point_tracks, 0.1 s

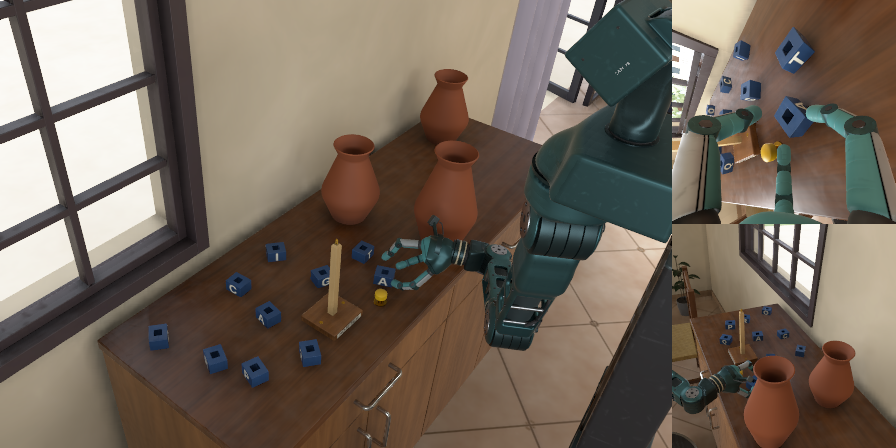R 147 109 1567, -82 32 48, 53 76 39, 60, tips 0 -38 153, 33 19 153, -33 19 153. Base. Camera 1094, 5 -79 -61
0: (437.7, 252.4, 1.509)
1: (386.4, 255.0, 1.552)
2: (402.3, 278.6, 1.583)
3: (0.000, -0.038, 0.153)
4: (0.033, 0.019, 0.153)
5: (-0.033, 0.019, 0.153)
base: (0.000, 0.000, 0.000)

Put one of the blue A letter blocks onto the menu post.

0: (427.6, 245.3, 1.496)
1: (376.4, 251.8, 1.536)
2: (393.6, 275.9, 1.562)
3: (0.000, -0.039, 0.153)
